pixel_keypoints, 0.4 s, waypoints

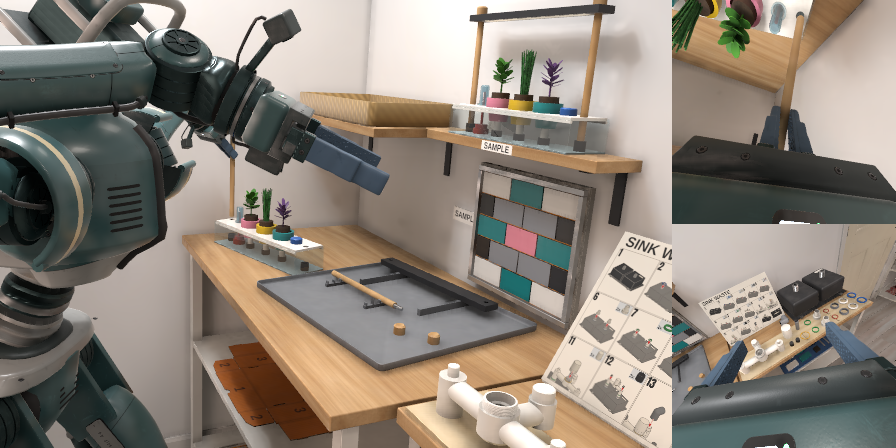R 33 -54 621, 89 44 10, 0 24 -97, 110. L -303 -204 1839, 51 60 62, -64 -22 74, 13. Base. Camera 517, 5 -97 -24

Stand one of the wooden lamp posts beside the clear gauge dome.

R422334501 L369355501393398498397399503 B500500500
